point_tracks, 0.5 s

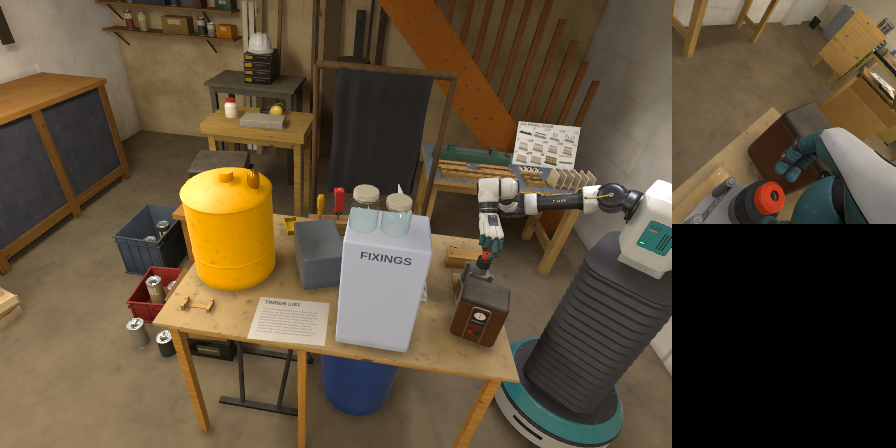R 546 95 1333, -6 83 56, 6 56 -83, 43, tips 15 18 124, 24 75 125, 6 76 125, -10 40 64, -22 39 57. Base. Camera 1038, 5 -82 -57
0: (497.3, 221.7, 1.266)
1: (483.8, 244.2, 1.358)
2: (490.8, 255.0, 1.307)
3: (0.015, 0.018, 0.124)
4: (0.024, 0.075, 0.125)
5: (0.006, 0.076, 0.125)
6: (-0.010, 0.040, 0.064)
7: (-0.022, 0.039, 0.057)
base: (0.000, 0.000, 0.000)

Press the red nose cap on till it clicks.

0: (505.0, 201.8, 1.219)
1: (490.6, 226.5, 1.312)
2: (498.0, 237.0, 1.260)
6: (-0.010, 0.040, 0.066)
7: (-0.021, 0.039, 0.059)
